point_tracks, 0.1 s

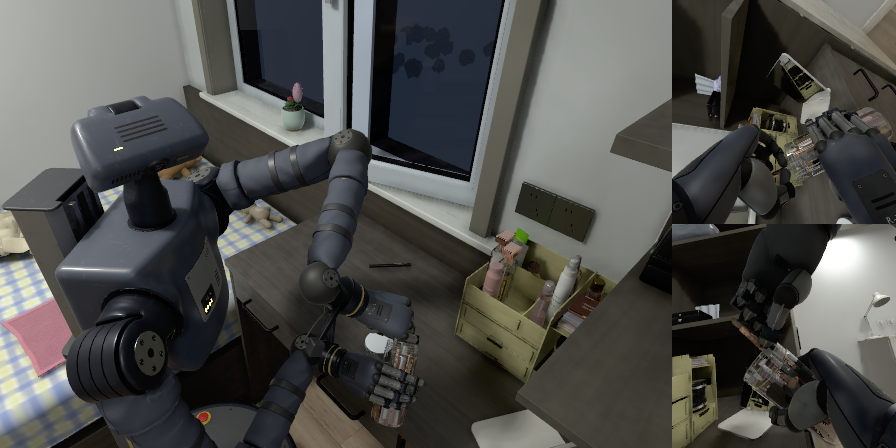R 145 303 875, 94 32 14, 18 -10 -98, 37, tips 14 22 125, 20 85 128, 4 63 125, -12 78 122, -28 82 109. L 122 219 875, 32 46 83, -89 -15 42, 0, tips 18 -36 107, 19 -54 108, 7 -45 65, -10 -42 58, -21 -41 53. Base. Camera 880, 0 -82 -57
0: (351.9, 361.6, 0.858)
1: (404.4, 375.3, 0.903)
2: (414.5, 382.4, 0.847)
3: (0.014, 0.022, 0.125)
4: (0.020, 0.085, 0.128)
5: (0.004, 0.063, 0.125)
6: (-0.012, 0.078, 0.122)
7: (-0.028, 0.082, 0.109)
10: (384.0, 317.9, 0.776)
11: (393.0, 334.3, 0.880)
12: (402.7, 337.0, 0.871)
13: (0.018, -0.036, 0.107)
14: (0.019, -0.054, 0.108)
15: (0.007, -0.045, 0.065)
16: (-0.010, -0.042, 0.058)
17: (-0.021, -0.041, 0.053)
base: (0.000, 0.000, 0.000)

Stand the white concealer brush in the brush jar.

0: (351.8, 361.4, 0.858)
1: (405.6, 376.1, 0.896)
2: (413.0, 381.3, 0.854)
3: (0.014, 0.053, 0.118)
4: (0.020, 0.071, 0.127)
5: (0.004, 0.054, 0.122)
6: (-0.012, 0.074, 0.121)
7: (-0.028, 0.075, 0.110)
10: (384.0, 317.9, 0.776)
11: (392.5, 334.2, 0.880)
12: (403.2, 337.1, 0.871)
13: (0.018, -0.033, 0.107)
14: (0.019, -0.057, 0.108)
